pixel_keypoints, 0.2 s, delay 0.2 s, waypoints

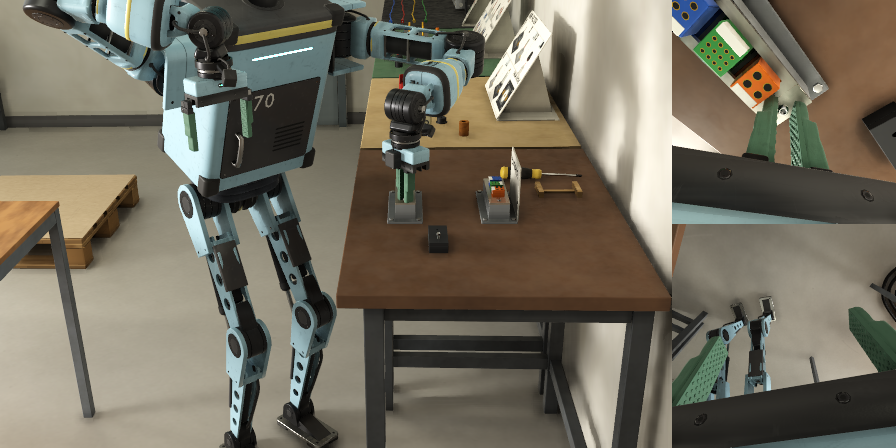R -220 -166 1601, 4 92 40, -77 28 -57, 110. L 157 -64 1885, 3 91 41, 56 32 -76, 13. Base. Camera 758, -3 -92 -40

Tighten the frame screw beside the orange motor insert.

R379278500 L568381500571458502566454498 B500500500
